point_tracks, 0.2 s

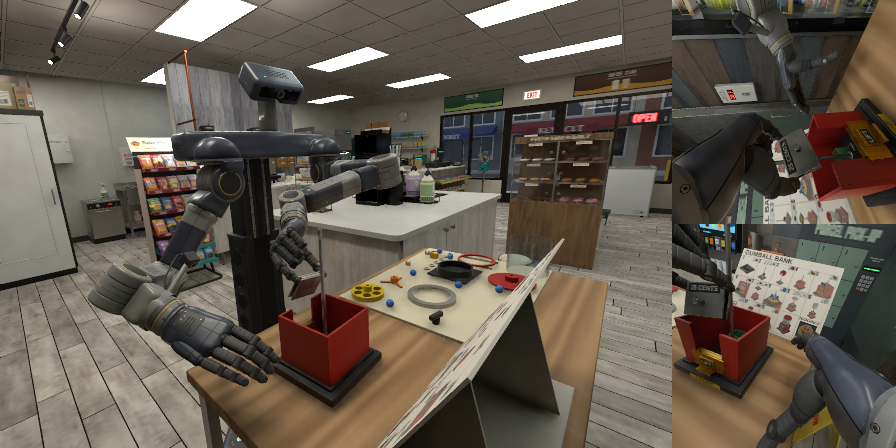R -155 234 532, 49 76 43, 77 -16 -62, 96, tips 15 -33 110, 21 126 110, 4 127 112, -12 127 108, -30 122 87. L -56 103 611, 62 66 -43, 58 -1 81, 40, tips 12 -9 124, 13 -84 125, 6 -45 63, -10 -43 56, -22 -42 51. Base. Camera 1314, -4 -97 -22
0: (197.5, 314.9, 0.481)
1: (226.6, 355.0, 0.568)
2: (266.4, 362.8, 0.496)
3: (0.015, -0.033, 0.110)
4: (0.021, 0.126, 0.110)
5: (0.004, 0.127, 0.112)
6: (-0.012, 0.127, 0.108)
7: (-0.030, 0.122, 0.087)
10: (274.6, 234.3, 0.663)
11: (316.4, 272.8, 0.635)
12: (296.4, 277.2, 0.586)
13: (0.012, -0.009, 0.124)
14: (0.013, -0.084, 0.125)
15: (0.006, -0.045, 0.063)
16: (-0.010, -0.043, 0.056)
17: (-0.022, -0.042, 0.051)
base: (0.000, 0.000, 0.000)

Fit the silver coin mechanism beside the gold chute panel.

0: (197.1, 315.1, 0.481)
1: (226.2, 355.2, 0.568)
2: (266.0, 363.1, 0.496)
3: (0.015, -0.033, 0.109)
10: (275.0, 233.8, 0.663)
11: (314.3, 273.1, 0.630)
12: (299.4, 276.5, 0.593)
13: (0.015, -0.047, 0.115)
14: (0.019, -0.045, 0.115)
